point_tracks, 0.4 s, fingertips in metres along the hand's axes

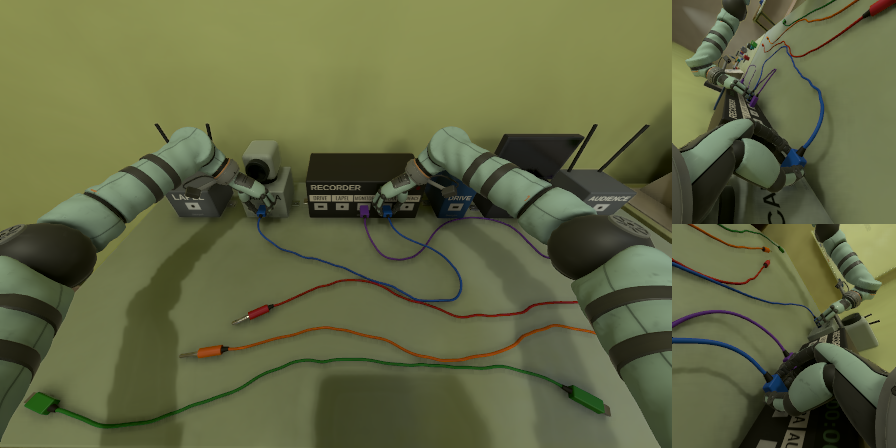R 139 -36 606, -1 61 79, -100 7 -6, 18, tips 15 24 105, 19 55 105, 3 54 105. L -203 -40 608, 0 57 82, -100 -7 6, 17, tips 18 -25 104, 18 -56 105, 3 -55 106. Base. Head 0 32. Camera 448, 0 -72 -69
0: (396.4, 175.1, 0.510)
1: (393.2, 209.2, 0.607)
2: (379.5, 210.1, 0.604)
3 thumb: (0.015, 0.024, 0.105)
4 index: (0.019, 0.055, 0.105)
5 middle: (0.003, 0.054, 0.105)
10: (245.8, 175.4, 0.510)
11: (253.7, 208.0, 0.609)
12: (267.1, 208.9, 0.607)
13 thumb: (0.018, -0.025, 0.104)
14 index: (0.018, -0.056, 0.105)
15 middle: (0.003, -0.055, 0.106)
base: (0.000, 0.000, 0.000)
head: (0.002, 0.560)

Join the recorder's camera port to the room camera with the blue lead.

0: (396.5, 173.6, 0.519)
1: (390.6, 207.4, 0.616)
2: (382.8, 208.2, 0.614)
3 thumb: (0.016, 0.048, 0.095)
4 index: (0.017, 0.040, 0.100)
5 middle: (0.004, 0.045, 0.102)
10: (245.9, 175.1, 0.514)
11: (256.3, 207.6, 0.613)
12: (264.5, 208.2, 0.612)
13 thumb: (0.015, -0.046, 0.096)
14 index: (0.017, -0.041, 0.100)
15 middle: (0.004, -0.045, 0.102)
